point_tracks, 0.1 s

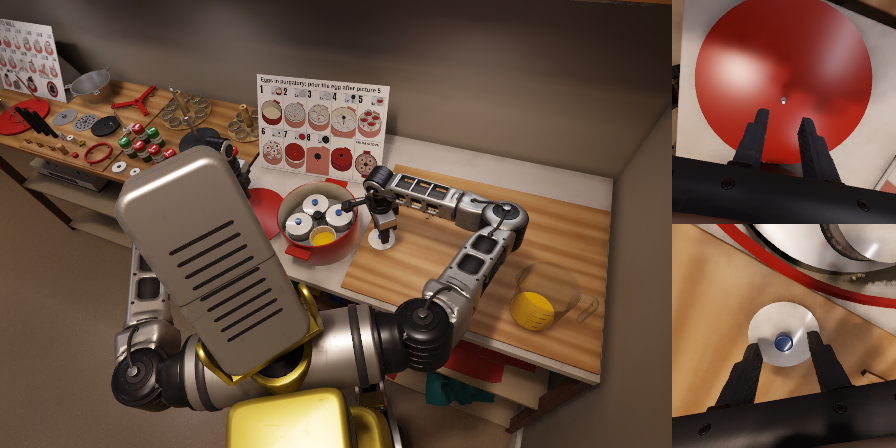R 126 22 1097, 12 58 81, -29 -76 59, 45. L -273 -69 1169, 12 57 81, 31 -80 52, 30. Base. Camera 964, -12 -58 -81
0: (379.2, 204.3, 1.001)
1: (384.7, 240.3, 1.078)
2: (376.2, 222.2, 1.117)
10: (228.9, 172.0, 1.072)
11: (246.1, 193.1, 1.182)
12: (238.8, 206.1, 1.156)
base: (0.000, 0.000, 0.000)

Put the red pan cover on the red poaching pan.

0: (379.4, 208.0, 1.013)
1: (384.7, 243.3, 1.091)
2: (376.4, 225.2, 1.129)
10: (228.9, 171.9, 1.072)
11: (246.1, 193.0, 1.182)
12: (238.8, 206.1, 1.156)
